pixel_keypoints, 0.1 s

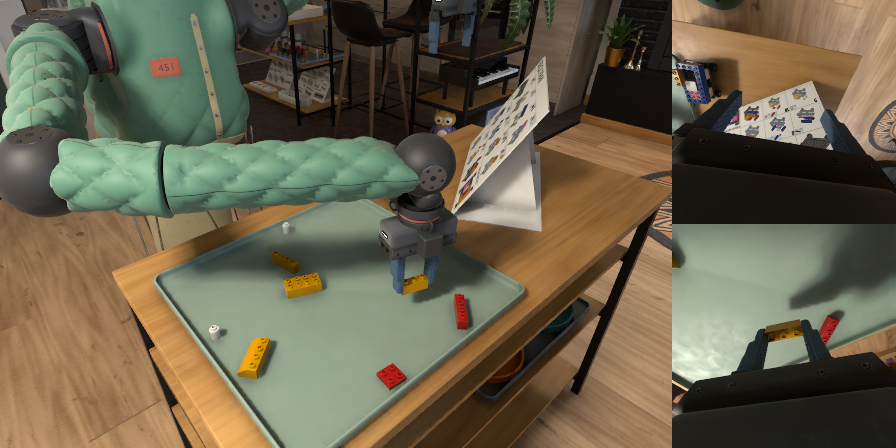R 128 92 736, 3 83 55, 93 -23 29, 47. L 290 -457 1140, 3 83 55, 82 -34 47, 110. Base. Camera 558, -3 -83 -55

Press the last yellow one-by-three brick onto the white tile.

R578456557558550559589542545 L618154500629226500594237500 B500500500
